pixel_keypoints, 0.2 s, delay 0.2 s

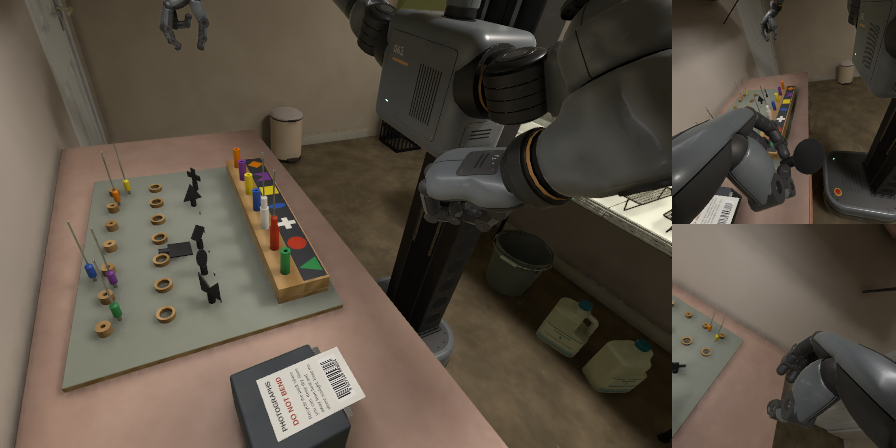R -354 -435 823, -9 79 61, -94 13 -32, 35, tips 17 21 124, 26 73 125, 6 72 125, -13 40 67. L 150 -11 426, 16 53 83, 80 42 -42, 0, tips 17 -33 108, 25 -54 109, 6 -44 65, -13 -42 57. Base. Camera 1315, 10 -79 -60

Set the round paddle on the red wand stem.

R344143500363230499343229502t500500500i500500500m500500500r500500499 L618364499612477499597467499t500496499i499505496m500500500r500500500 B500500500
